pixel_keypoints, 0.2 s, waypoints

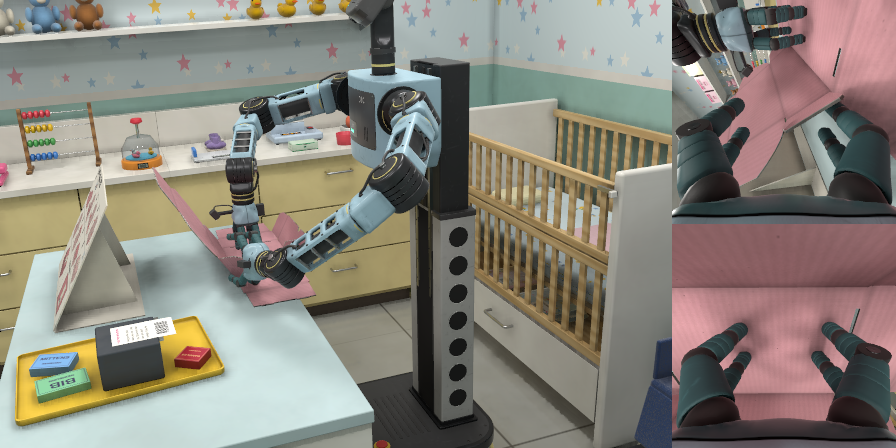R -236 69 1832, 5 94 32, -32 -29 90, 76, tips 18 -46 131, 19 47 131, -19 40 131, -19 -47 131. L -231 78 1616, -56 -7 83, 3 99 10, 82, tips 18 50 131, 19 -49 131, -19 -49 131, -19 49 131. Base. Camera 1481, -5 -94 -32

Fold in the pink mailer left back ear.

R408478502417550500408531504t500499500i500500500m500507501r500500500 L428542517411560521406504517t500499500i500500500m500500500r500500500 B500500500
